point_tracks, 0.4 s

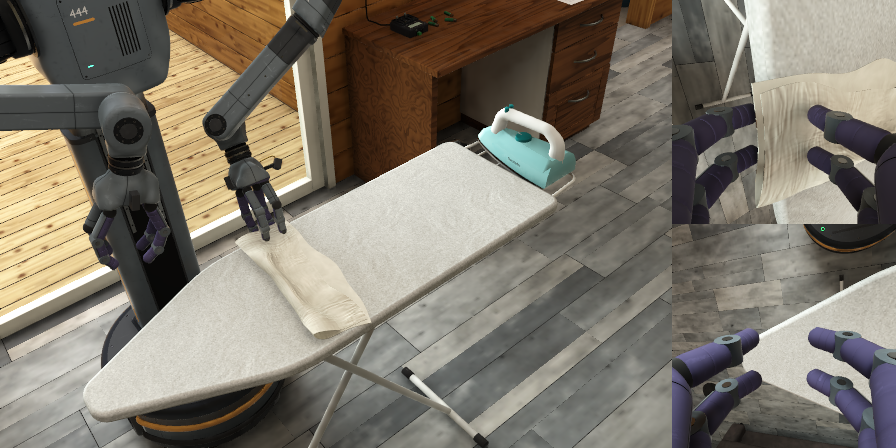R -393 52 1235, -15 84 52, 85 -16 50, 44, tips 22 -31 176, 22 32 176, -22 32 176, -22 -32 176. L -157 16 1545, 37 92 11, 36 -4 -93, 43, tips 22 30 176, 22 -32 176, -22 -32 176, -22 33 176. Camera 1865, -8 -77 -63
0: (125.8, 195.6, 1.173)
1: (109.5, 253.7, 1.219)
2: (143.8, 247.6, 1.252)
3: (0.022, -0.031, 0.176)
4: (0.022, 0.032, 0.176)
5: (-0.022, 0.032, 0.176)
6: (-0.022, -0.032, 0.176)
10: (249.1, 182.3, 1.532)
11: (272.1, 229.3, 1.516)
12: (264.9, 230.0, 1.575)
13: (0.022, 0.030, 0.176)
14: (0.022, -0.032, 0.176)
15: (-0.022, -0.032, 0.176)
16: (-0.022, 0.033, 0.176)

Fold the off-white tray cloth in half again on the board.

0: (125.8, 195.6, 1.173)
1: (109.4, 253.7, 1.219)
2: (143.8, 247.6, 1.252)
3: (0.023, -0.032, 0.176)
4: (0.022, 0.033, 0.175)
5: (-0.022, 0.031, 0.176)
6: (-0.022, -0.032, 0.175)
10: (248.4, 180.3, 1.531)
11: (270.6, 227.3, 1.521)
12: (265.0, 227.9, 1.567)
13: (0.022, 0.022, 0.176)
14: (0.022, -0.026, 0.176)
15: (-0.022, -0.026, 0.176)
16: (-0.022, 0.027, 0.176)
